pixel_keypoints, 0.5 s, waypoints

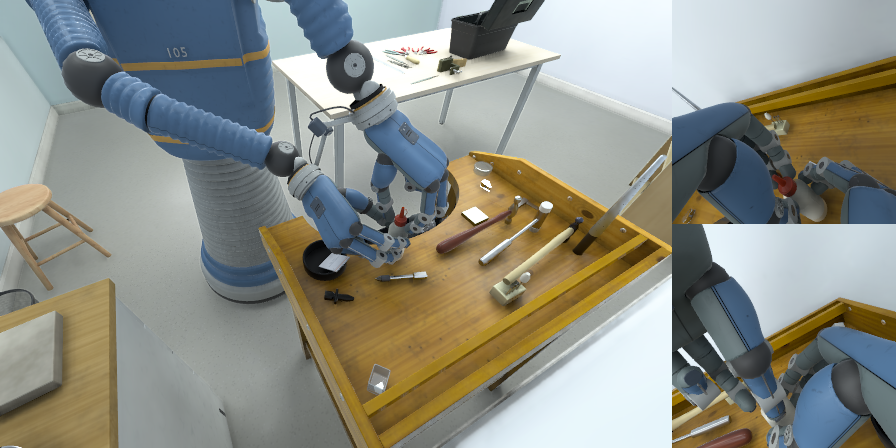R 133 27 694, 87 33 38, 3 72 -69, 35, tips 27 43 198, 41 103 200, 11 104 199, -19 69 90. L 143 -16 662, 2 68 74, -88 -33 33, 28, tips 26 -48 198, 42 -102 199, 11 -102 200, -19 -65 106. Camera 826, -1 -69 -72

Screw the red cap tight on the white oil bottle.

R513492504555508497558528512t500534489i498483495m499483494r500500501 L572420484553487475572489492t500501500i500500500m500500500r500500500
